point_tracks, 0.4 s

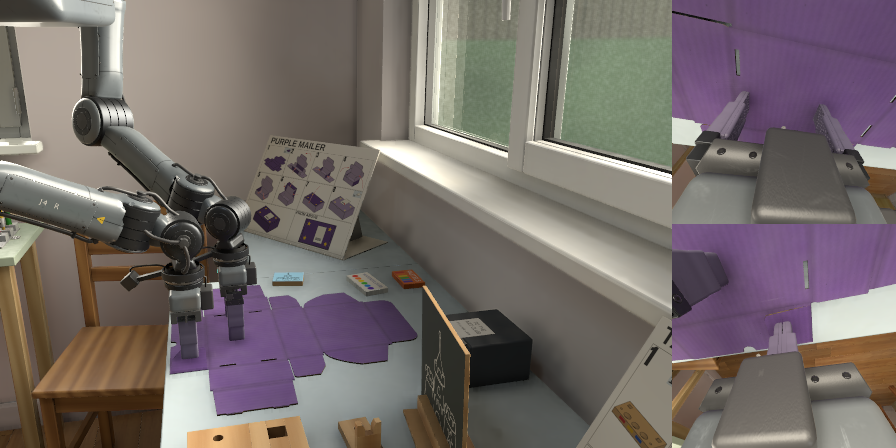R -254 218 1039, 0 96 29, 24 28 -93, 0. L -196 189 1159, 1 96 29, 23 28 -93, 94. Base. Camera 525, -1 -96 -29
0: (183.3, 284.6, 1.005)
1: (188.5, 346.2, 1.048)
2: (188.6, 351.7, 1.029)
10: (229.9, 262.2, 1.125)
11: (235.9, 333.7, 1.106)
12: (231.4, 308.5, 1.212)
base: (0.000, 0.000, 0.000)

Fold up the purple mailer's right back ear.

0: (182.4, 259.0, 0.939)
1: (188.1, 325.2, 0.985)
2: (188.3, 332.0, 0.961)
10: (229.2, 265.6, 1.130)
11: (235.4, 336.8, 1.111)
12: (230.5, 311.5, 1.217)
